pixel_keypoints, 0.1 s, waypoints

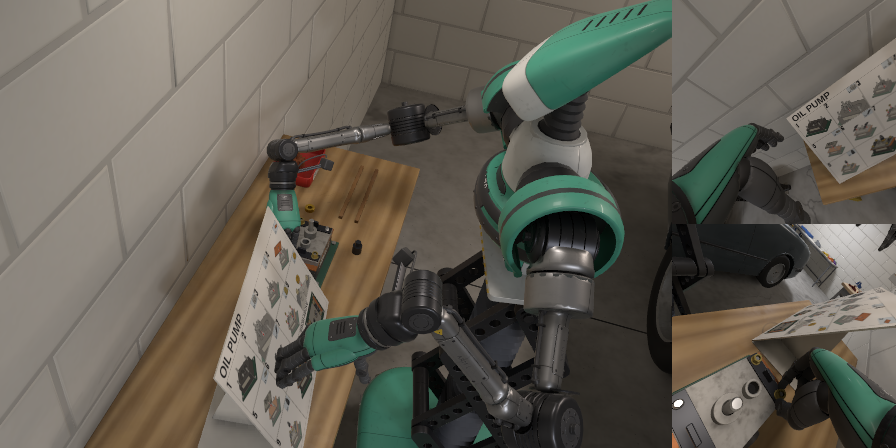R -110 49 1497, -10 74 67, 15 68 -72, 3, tips 11 34 123, 17 60 124, 7 43 65, -10 41 57, -22 41 53. L -16 215 943, -11 74 67, 99 14 0, 96, tips 15 12 123, 21 -106 124, 4 -106 125, -13 -107 122, -28 -104 102. Base. Camera 1132, 11 -74 -67

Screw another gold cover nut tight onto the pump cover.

R455472500450527498453533502t506514496i500488496m500501505r499499505l500500503 L497640500527726500449710500 B500500500
